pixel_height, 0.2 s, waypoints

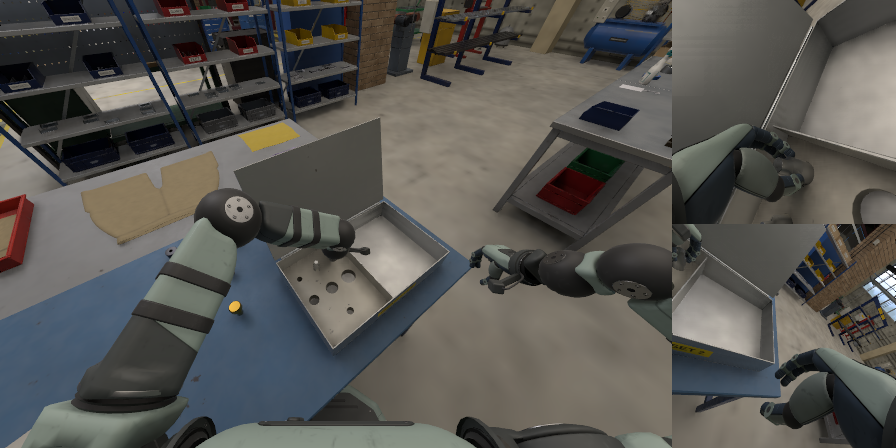R 346 485 268, 0 100 1, 1 -1 100, 31, tips 12 17 105, 20 61 105, 6 61 105, -8 34 55. L -10 623 419, 0 100 0, 20 0 -98, 20, tips 12 -23 104, 20 -54 105, 5 -57 105, -8 -36 47. Base. Head 0 49. Camera 684, 0 75 66, 100 0 0

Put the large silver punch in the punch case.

R479271199500500500499t500500500i500500500r500500500 L332252056500500500485t501482495i500507498m499510496r500500500 B500500500
